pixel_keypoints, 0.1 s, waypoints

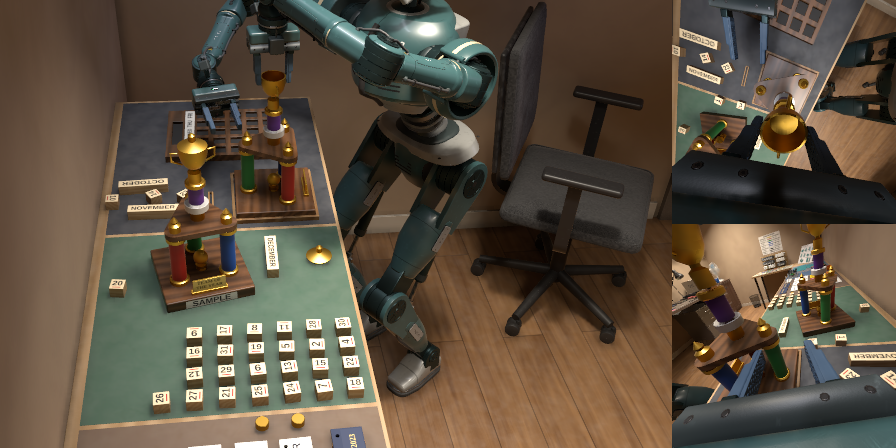R -268 -238 2007, 33 77 -55, -93 19 -30, 54. L -142 -331 1872, -4 80 60, 96 -13 24, 58. Base. Camera 1202, 4 -80 -60

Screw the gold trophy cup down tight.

R377303500 L437207500455278500418283499 B500500500
